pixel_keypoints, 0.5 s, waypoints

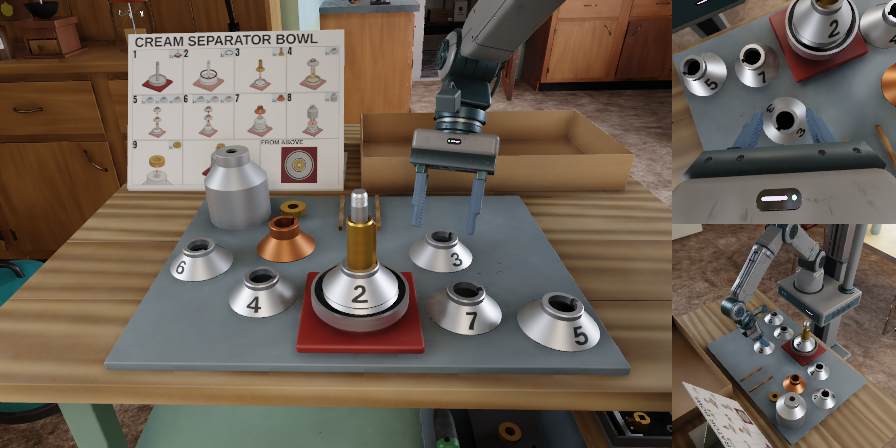R 148 -3 653, -15 99 2, -94 -15 32, 62. Base. Camera 393, -3 -87 -50

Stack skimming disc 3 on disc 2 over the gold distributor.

R618381511635516512576502511 B500500500
